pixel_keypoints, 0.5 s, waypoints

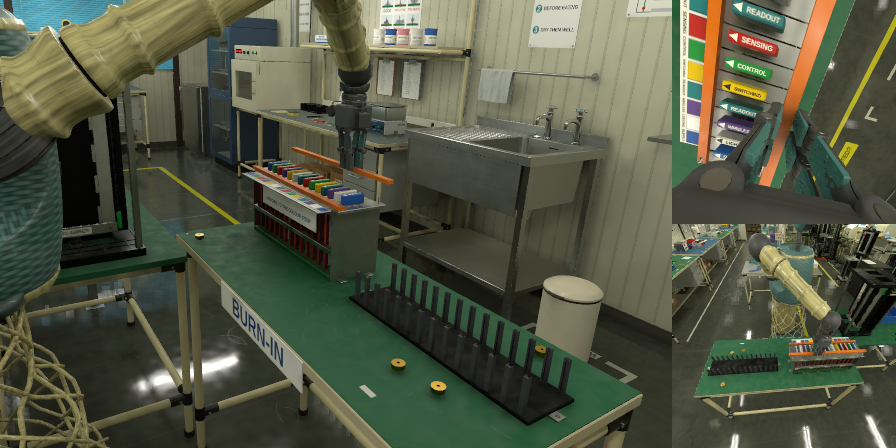R 40 -160 1361, -4 95 31, 84 -14 52, 16. Base. Camera 538, 4 -95 -32

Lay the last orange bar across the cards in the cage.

R510342510506412513512411507 B500500500
